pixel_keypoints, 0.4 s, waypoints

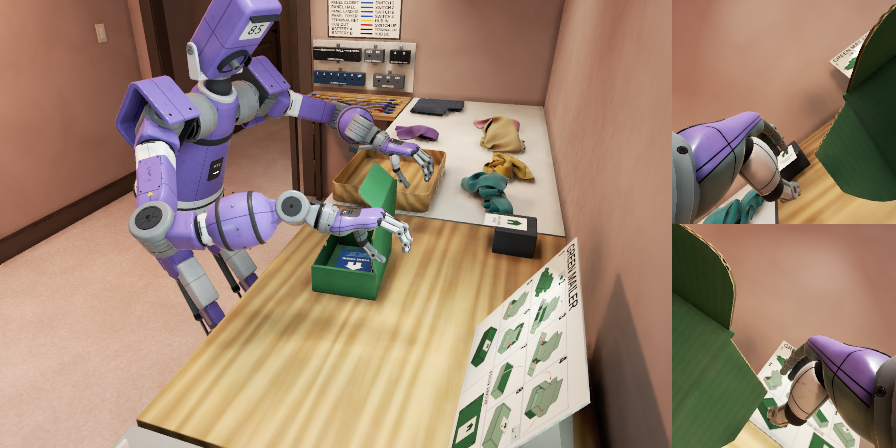R 118 54 990, 63 74 23, 75 -50 -44, 50, tips 15 15 124, 21 79 125, 4 79 125, -12 80 122. L 227 -124 1352, 44 87 22, -77 24 59, 49, tips 15 -15 124, 21 -79 125, 4 -79 125, -13 -80 121. Base. Camera 701, -1 -89 -46

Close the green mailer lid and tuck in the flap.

R520474500541551502570525499t500500500i500500500m500500500r500500500 L553381491569439484587424491t500500500i500500500m500500500r500501500 B500500500
